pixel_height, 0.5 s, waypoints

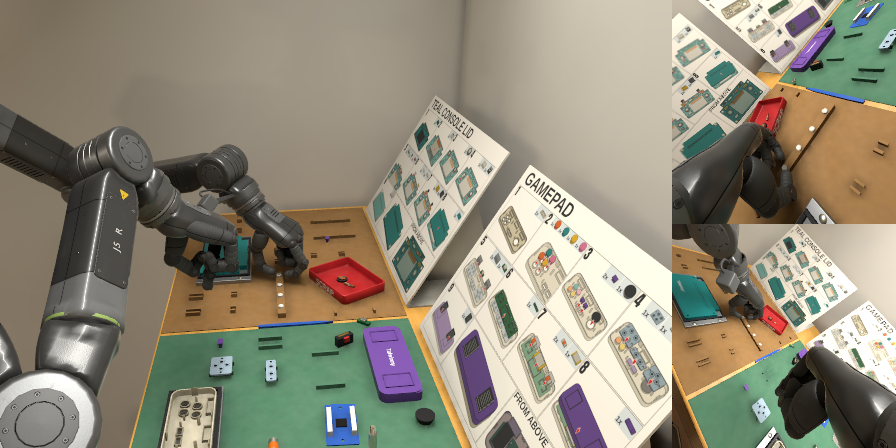R -180 408 725, 0 100 0, 83 0 56, 0, tips 21 44 80, 17 47 124, 6 43 74, -10 40 66, -22 38 60. L -106 532 962, 0 100 0, -96 0 27, 7, tips 18 -31 107, 18 -63 108, 6 -43 74, -10 -40 66, -21 -39 60. Base. Camera 538, 0 41 91, 100 1 0

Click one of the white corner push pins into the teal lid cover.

R207282130500500500500t501501500i500500500m500500500r500500500l500500500 L280277006500500500493t500495499i501508500m500500500r500500499l500500500 B500500500
